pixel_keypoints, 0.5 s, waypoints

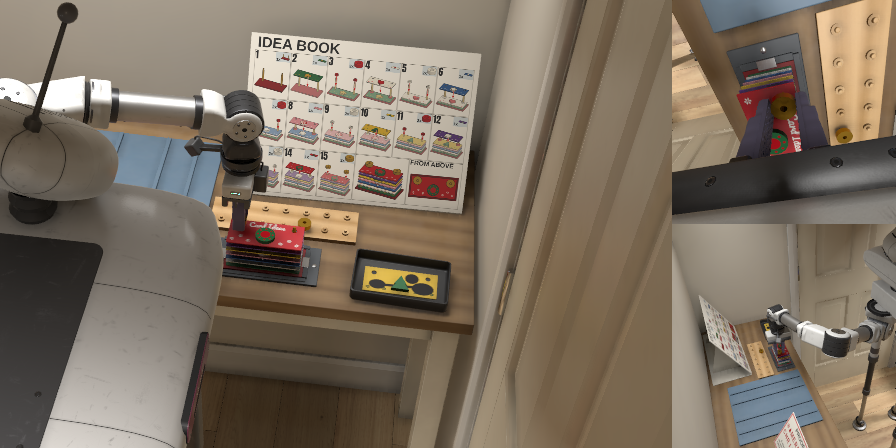R -166 -12 1941, -7 72 69, 10 -69 72, 24. Base. Camera 1434, 7 -72 -69

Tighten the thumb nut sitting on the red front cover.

R405411500397494504411483496 B500500500
